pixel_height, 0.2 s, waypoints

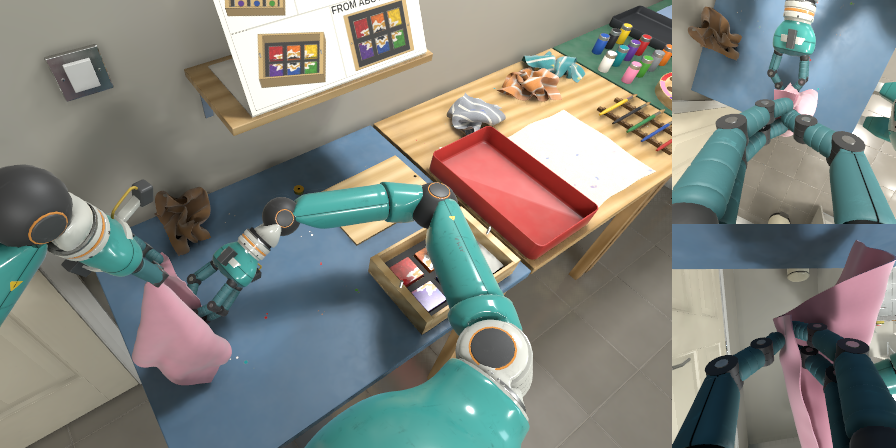R -236 737 386, -68 39 -62, 68 -1 -74, 0, tips 0 -8 146, 12 11 146, -12 6 147. L -237 522 341, 10 93 36, 80 14 -59, 0, tips 0 6 143, 12 1 146, -12 -2 146. Base. Camera 862, 3 78 63, 100 -3 0

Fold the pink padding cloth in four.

R190309126500500500500t500505500i500496501m500494500 L148263341500500500501t500481489i500517490m500516491 B500500500
